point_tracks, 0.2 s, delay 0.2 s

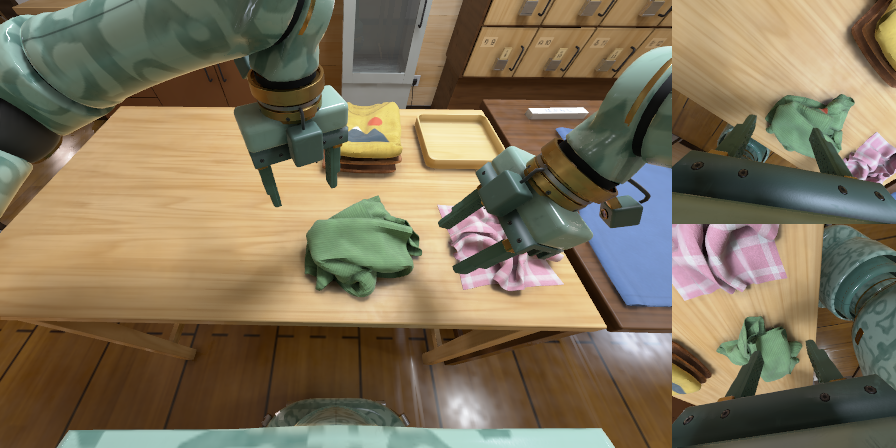R 165 26 335, -40 52 75, 4 83 -56, 60. L -45 -52 349, 0 57 82, 91 -35 24, 74. Base. Head 0 55. Camera 409, 0 -57 -82
0: (548.6, 185.6, 0.244)
1: (447.4, 217.9, 0.357)
2: (465.8, 269.2, 0.312)
10: (290.0, 104.1, 0.250)
11: (333.2, 175.9, 0.360)
12: (270.9, 196.8, 0.337)
base: (0.000, 0.000, 0.000)
head: (-0.002, 0.962)

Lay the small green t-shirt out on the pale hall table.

0: (538.2, 197.6, 0.264)
1: (440.6, 223.9, 0.373)
2: (457.9, 273.4, 0.328)
10: (322.0, 108.5, 0.266)
11: (357.4, 181.4, 0.369)
12: (294.6, 189.8, 0.360)
